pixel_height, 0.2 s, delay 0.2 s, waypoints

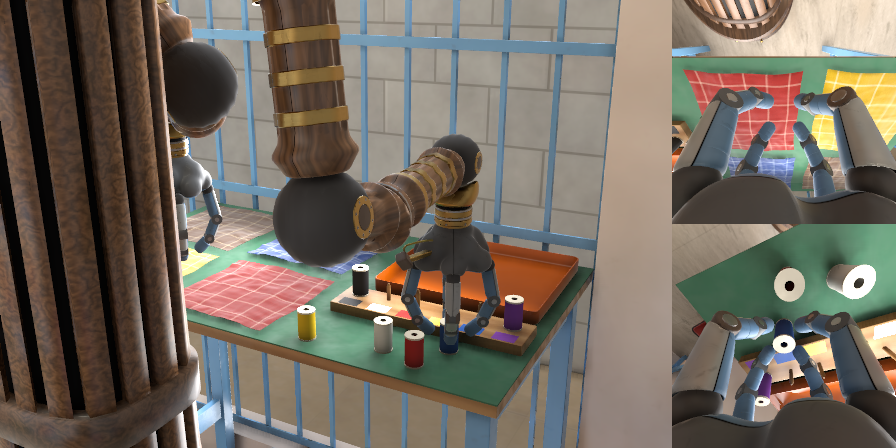R 177 589 1162, 0 100 0, 10 0 100, 48, tips 0 -33 179, 34 0 179, 0 34 179, -34 0 179. L -307 523 1385, 0 100 0, -97 0 -25, 47, tips 0 33 178, 33 0 179, 0 -33 179, -34 0 179. Base. Camera 618, -1 33 94, 100 2 0

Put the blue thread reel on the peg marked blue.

R449326025500500500500t500500500i500500500m500500500r500500500 L175245094500500500501t500500500i500500500m500500500r500500500 B500501500
